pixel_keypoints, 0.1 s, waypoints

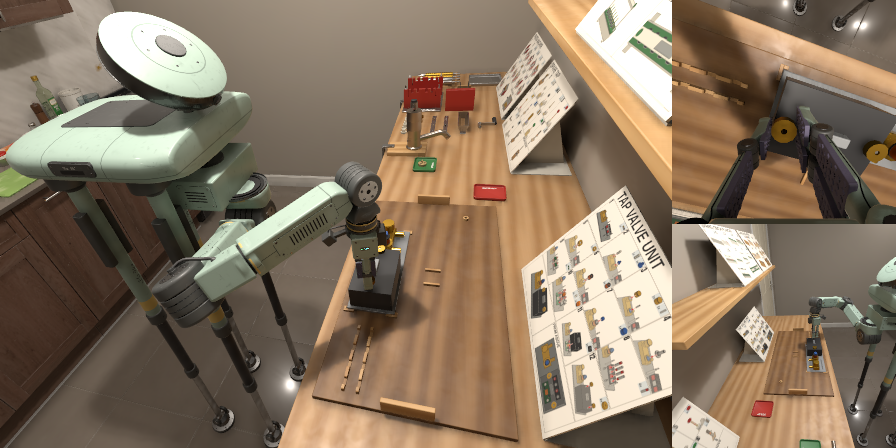R 70 119 846, 12 79 60, -4 -60 80, 26. Base. Camera 727, -12 -79 -60

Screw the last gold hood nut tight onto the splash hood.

R527520506531590508530571502 B500499500
